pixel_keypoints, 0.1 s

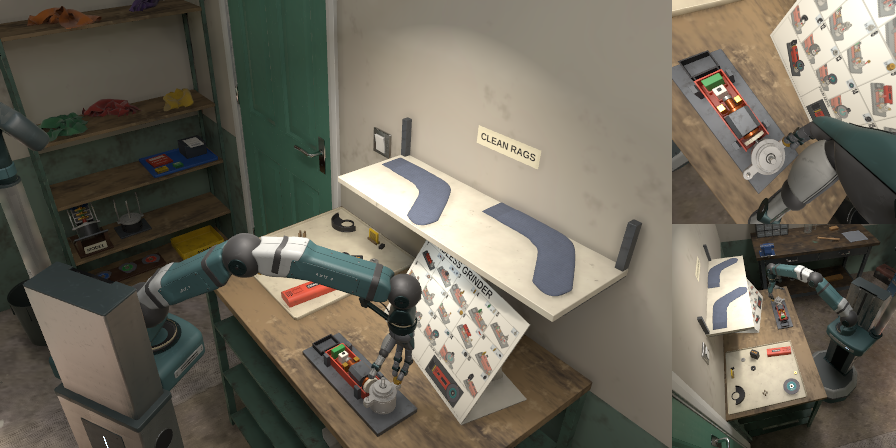R 116 349 1329, -40 91 7, 57 19 80, 96, tips 15 -12 123, 21 105 124, 4 106 125. Base. Camera 1139, -2 -84 -54

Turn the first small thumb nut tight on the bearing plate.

R563650504553734484559720500t500500500i501501500m500501500 B500500500
